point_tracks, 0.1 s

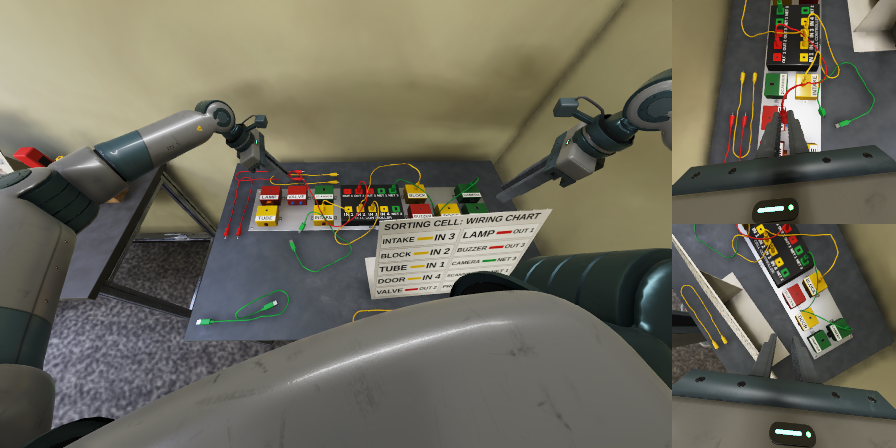R 419 -79 550, -20 38 90, 61 -67 42, 28. L -166 -156 739, 47 38 80, 20 83 -51, 13. Base. Head -19 58. Camera 1523, 0 -52 -85
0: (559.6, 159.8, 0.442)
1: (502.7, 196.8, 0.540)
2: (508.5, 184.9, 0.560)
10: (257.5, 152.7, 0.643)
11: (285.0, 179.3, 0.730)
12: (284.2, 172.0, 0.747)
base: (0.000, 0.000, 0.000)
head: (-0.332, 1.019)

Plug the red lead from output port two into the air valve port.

10: (256.0, 155.3, 0.660)
11: (287.2, 174.6, 0.748)
12: (285.9, 170.4, 0.758)
